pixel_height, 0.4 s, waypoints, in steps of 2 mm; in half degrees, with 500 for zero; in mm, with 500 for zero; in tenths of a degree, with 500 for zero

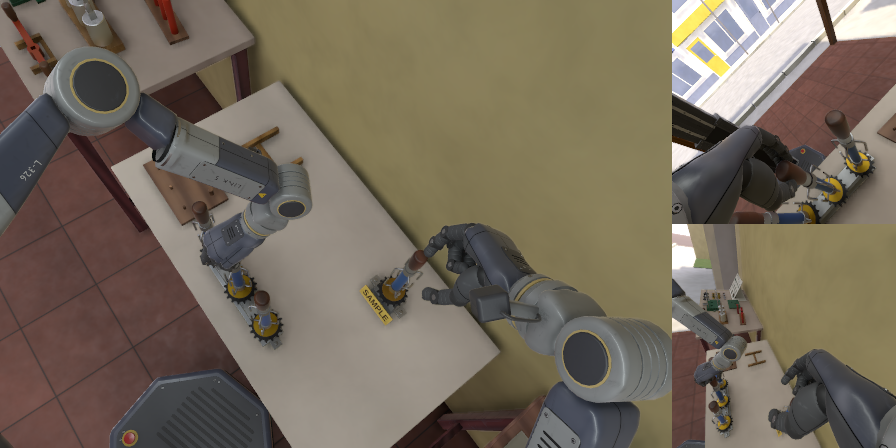R 176 555 174, -43 90 5, 12 0 99, 24, tips 15 20 124, 15 74 125, 7 43 74, -10 40 66, -22 39 60. L -112 886 304, 0 100 0, 92 0 40, 22, tips 15 -27 124, 24 -64 125, 6 -65 125, -11 -43 56, -22 -42 51. Base. Camera 1946, 9 92 38, 99 -10 0

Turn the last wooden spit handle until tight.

R431271696500500500501t500500500i500499500m500500500r500500500l500500499 L229252530500497500485t500495499i500503499m500502499r500500500l500500500 B500500500
